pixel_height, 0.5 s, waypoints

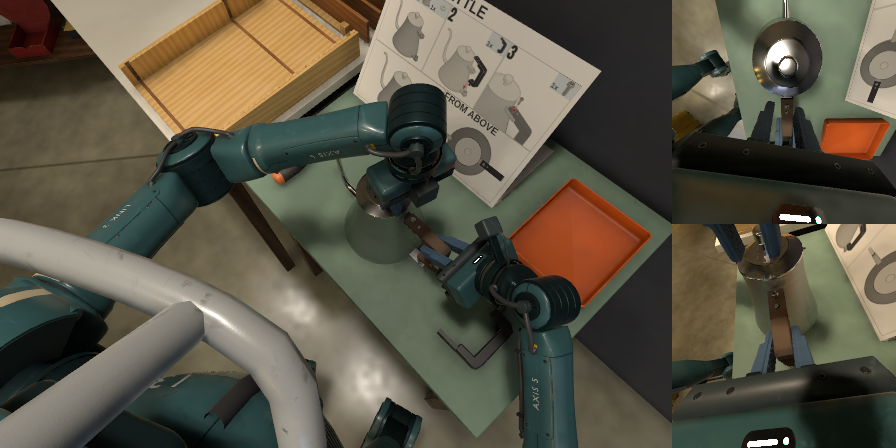R 95 660 238, -52 61 60, 75 0 66, 22. L 46 582 284, -1 100 2, 89 0 46, 27. Base. Camera 782, -10 91 40, 99 11 0

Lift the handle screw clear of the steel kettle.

R434246122500500500478 L412211178498497500500 B500500500
